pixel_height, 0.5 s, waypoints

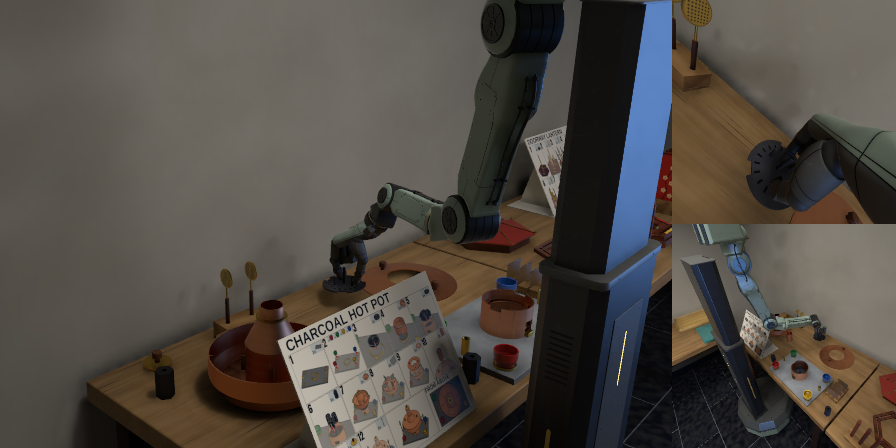R 50 792 1813, 2 100 0, -81 2 59, 15, tips 19 33 148, 21 81 150, 8 53 78, -13 50 70. Base. Camera 872, 1 34 94, 100 -2 0

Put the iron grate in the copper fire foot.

R391272110496503496486t501515496i502486496m500501498r500501498 B500500500
